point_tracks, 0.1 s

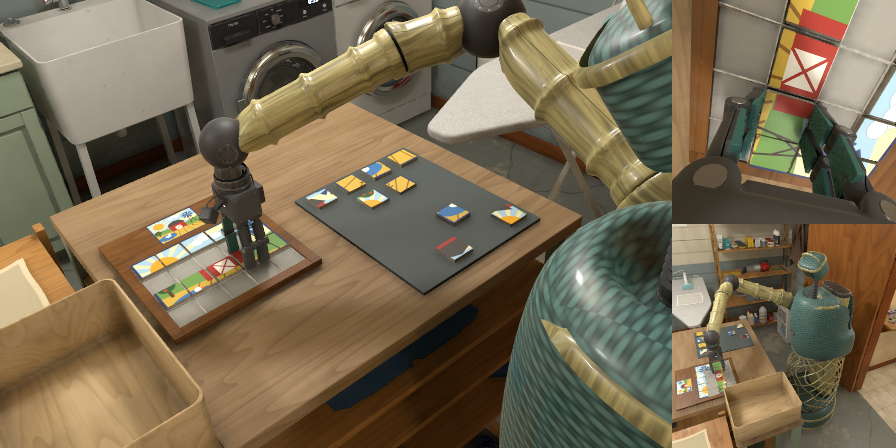R -168 48 1234, 9 80 60, -61 -43 66, 50. Base. Camera 794, -8 -80 -59
0: (235.5, 196.3, 1.162)
1: (256.4, 256.6, 1.211)
2: (237.3, 240.0, 1.257)
base: (0.000, 0.000, 0.000)

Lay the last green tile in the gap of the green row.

0: (235.4, 197.3, 1.164)
1: (255.8, 257.1, 1.214)
2: (237.7, 241.4, 1.257)
